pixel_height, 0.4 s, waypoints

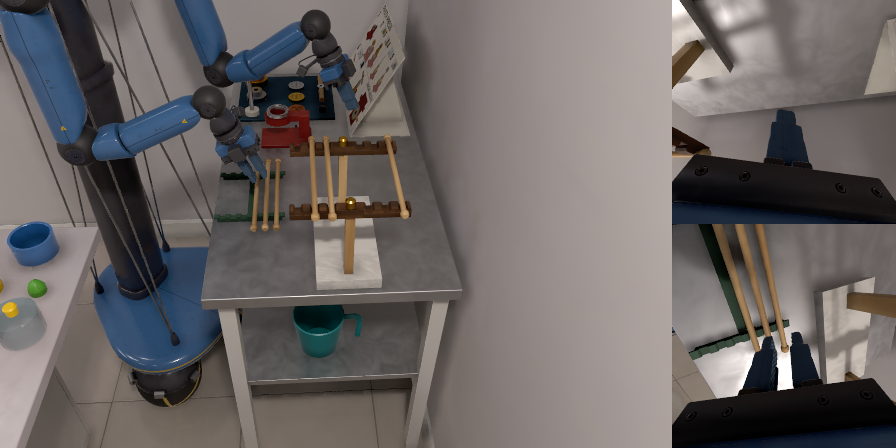R -186 856 1138, 41 91 2, 91 -41 6, 20. L 51 773 1339, 43 89 -16, 36 0 93, 0. Base. Camera 989, 1 67 74, 100 -1 0

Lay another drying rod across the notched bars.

R245176071501500501500 L351104215 B500500500
